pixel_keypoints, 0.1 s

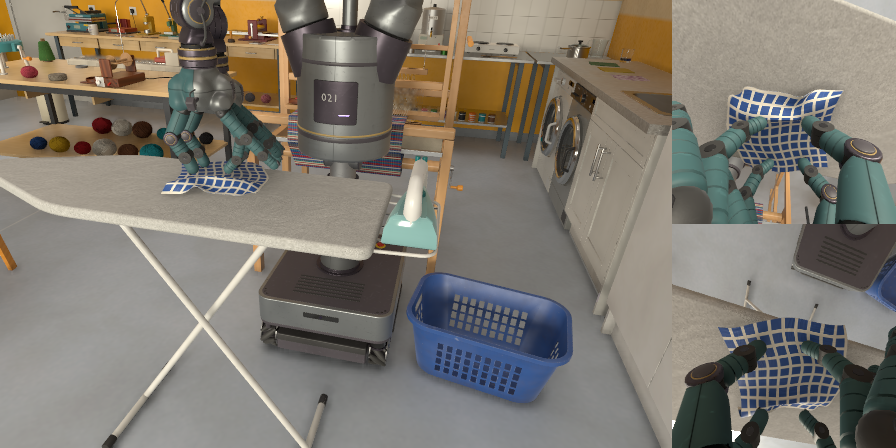R -324 -185 1277, -3 89 46, 100 -1 9, 60, tips 0 -46 232, 37 165 206, 0 43 234, -37 159 211. L -313 -151 1135, -2 88 47, -100 1 -4, 60, tips 0 46 232, 37 -161 210, 0 -43 235, -37 -164 206. Camera 1340, 3 -89 -46

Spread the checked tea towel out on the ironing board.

R381337500368401500400401500t500500500m500501500r500505495 L369350510357420509392421509t500500500i500495495m500500500r500500500
